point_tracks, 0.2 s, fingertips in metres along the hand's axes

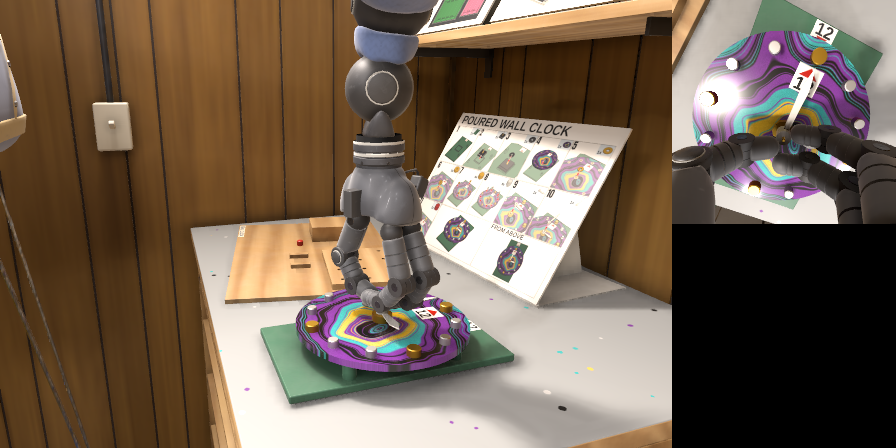R 53 102 655, 2 97 25, 63 18 -75, 2, tips 0 -17 158, 15 16 161, -15 -1 154. Camera 337, 0 -96 -27
0: (377.8, 210.9, 0.624)
1: (371.7, 301.5, 0.663)
2: (383.6, 306.7, 0.647)
3 thumb: (0.000, -0.017, 0.158)
4 index: (0.015, 0.016, 0.161)
5 middle: (-0.015, -0.001, 0.154)

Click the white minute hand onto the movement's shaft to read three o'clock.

0: (377.7, 209.0, 0.623)
1: (368.7, 298.7, 0.665)
2: (386.6, 306.4, 0.641)
3 thumb: (0.000, -0.023, 0.159)
4 index: (0.015, 0.022, 0.161)
5 middle: (-0.015, 0.011, 0.156)
